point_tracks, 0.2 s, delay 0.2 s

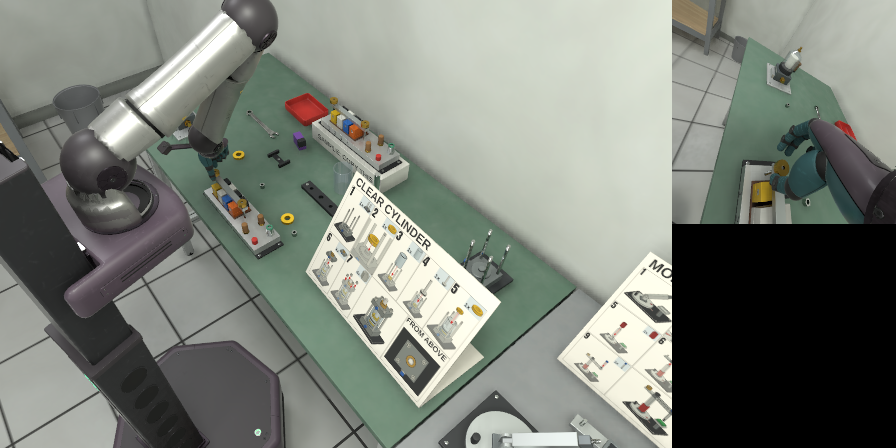R -341 -149 1356, -1 64 77, -22 -75 62, 34, tips 15 22 125, 23 71 125, 6 72 125, -10 40 66, -21 39 60. Base. Camera 1009, 0 -66 -75
0: (202.8, 135.1, 1.264)
1: (211.7, 175.8, 1.339)
2: (210.6, 162.4, 1.373)
3: (0.015, 0.022, 0.125)
4: (0.023, 0.071, 0.125)
5: (0.006, 0.072, 0.125)
6: (-0.010, 0.040, 0.066)
7: (-0.021, 0.039, 0.060)
base: (0.000, 0.000, 0.000)

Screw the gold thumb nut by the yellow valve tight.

0: (206.6, 135.8, 1.264)
1: (223.2, 172.4, 1.350)
2: (205.1, 168.3, 1.359)
4: (0.023, 0.072, 0.126)
6: (-0.010, 0.040, 0.065)
7: (-0.021, 0.039, 0.059)
